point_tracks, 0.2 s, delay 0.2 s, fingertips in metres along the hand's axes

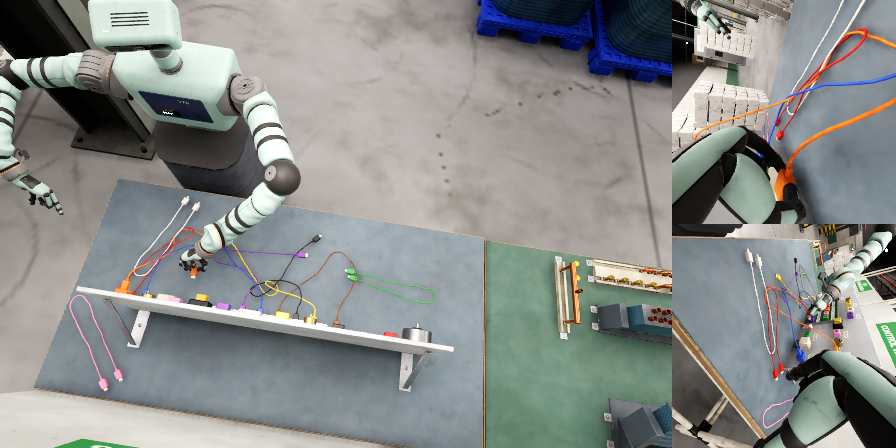R -903 -52 1158, -21 74 63, 95 32 -5, 60, tips 13 -10 103, 13 88 104, 5 37 62. L -455 153 1195, -9 77 63, 100 8 5, 7, tips 14 -26 90, 15 -52 92, 6 -38 52. Base. Camera 1290, 6 -35 -93
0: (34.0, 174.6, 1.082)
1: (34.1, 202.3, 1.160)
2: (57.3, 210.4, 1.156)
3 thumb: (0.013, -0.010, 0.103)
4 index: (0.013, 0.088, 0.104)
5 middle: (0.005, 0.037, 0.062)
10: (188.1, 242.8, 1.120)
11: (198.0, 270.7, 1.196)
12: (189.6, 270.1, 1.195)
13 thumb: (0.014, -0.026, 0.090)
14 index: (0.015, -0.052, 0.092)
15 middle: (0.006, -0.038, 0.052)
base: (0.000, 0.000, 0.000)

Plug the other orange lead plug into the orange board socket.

3 thumb: (0.012, -0.010, 0.103)
4 index: (0.013, 0.089, 0.104)
5 middle: (0.006, 0.037, 0.062)
10: (176.1, 223.4, 1.081)
11: (184.7, 253.4, 1.157)
12: (178.4, 252.4, 1.156)
13 thumb: (0.017, -0.047, 0.078)
14 index: (0.020, -0.032, 0.077)
